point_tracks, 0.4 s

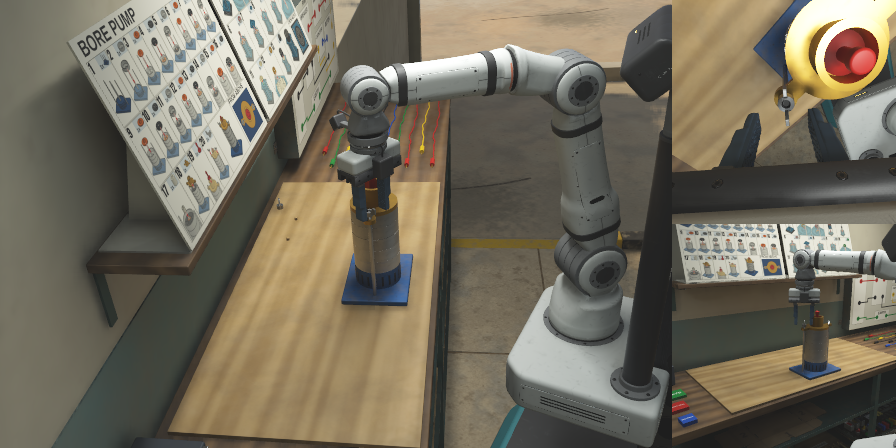R 66 -29 1295, 9 85 51, 76 -39 52, 45. Base. Camera 871, -9 -85 -51
0: (367.6, 146.8, 1.233)
1: (358.5, 214.0, 1.278)
2: (384.6, 200.4, 1.312)
base: (0.000, 0.000, 0.000)

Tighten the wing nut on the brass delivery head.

0: (350.7, 155.2, 1.212)
1: (342.2, 223.3, 1.257)
2: (369.1, 209.2, 1.291)
